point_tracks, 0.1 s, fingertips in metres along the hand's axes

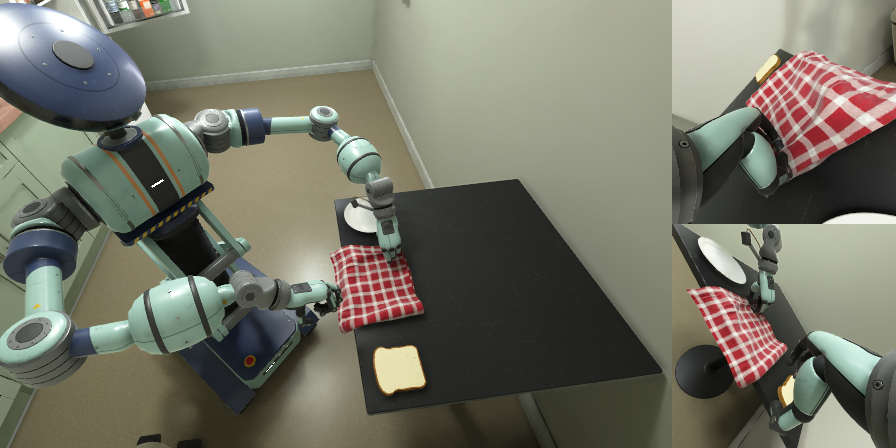R -27 214 764, 35 76 55, 84 -51 17, 38, tips 15 10 114, 15 83 115, 6 44 74, -10 40 66. L 164 99 1011, 21 64 74, -11 -74 66, 0, tips 18 -41 104, 19 -56 106, 7 -44 64, -10 -42 57. Camera 826, -5 -66 -75
0: (303.3, 279.6, 0.697)
1: (313.0, 319.9, 0.759)
2: (333.9, 306.2, 0.769)
3 thumb: (0.015, 0.010, 0.114)
4 index: (0.015, 0.083, 0.115)
5 middle: (0.006, 0.044, 0.074)
6 ring: (-0.010, 0.040, 0.066)
10: (383.2, 231.1, 0.922)
11: (386.4, 252.1, 1.018)
12: (387.8, 257.2, 1.005)
13 thumb: (0.018, -0.041, 0.104)
14 index: (0.019, -0.056, 0.106)
15 middle: (0.007, -0.044, 0.064)
16 ring: (-0.010, -0.042, 0.057)

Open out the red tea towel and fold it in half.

0: (303.5, 279.6, 0.697)
1: (313.1, 319.9, 0.759)
2: (334.0, 306.2, 0.769)
5 middle: (0.006, 0.044, 0.075)
10: (383.3, 231.4, 0.924)
11: (386.5, 252.3, 1.020)
12: (387.9, 257.4, 1.006)
13 thumb: (0.018, -0.043, 0.103)
14 index: (0.019, -0.054, 0.105)
15 middle: (0.007, -0.045, 0.063)
16 ring: (-0.011, -0.043, 0.056)
